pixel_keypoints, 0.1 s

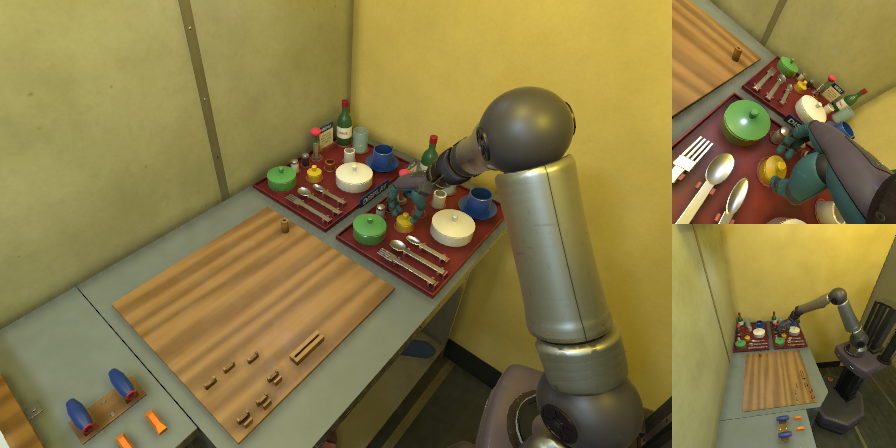R 165 -23 1019, -2 74 67, -73 -47 50, 32, tips 14 23 124, 24 70 125, 6 70 125, -10 42 60, -22 41 55. Base. Camera 707, 1 -74 -67

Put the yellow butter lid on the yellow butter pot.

R574422500575491502560478498t500501500i500500500m500500500r500498504l501498504
